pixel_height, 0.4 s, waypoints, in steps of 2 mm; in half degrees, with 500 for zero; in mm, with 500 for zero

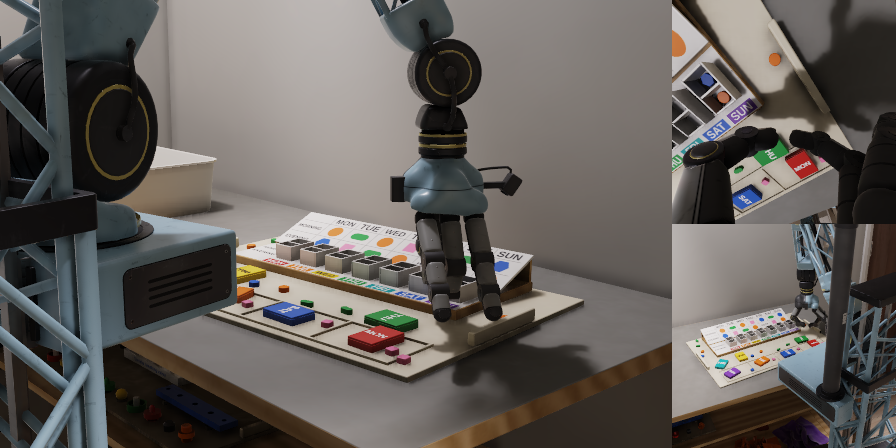R 134 344 1145, 1 100 -4, 14 -4 -99, 13, tips 0 -19 158, 30 122 159, 0 17 160, -30 124 157. Camera 1199, 0 22 98, 100 0 0

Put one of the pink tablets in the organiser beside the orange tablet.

R413327420497566501500t500499500i500504496r500500500
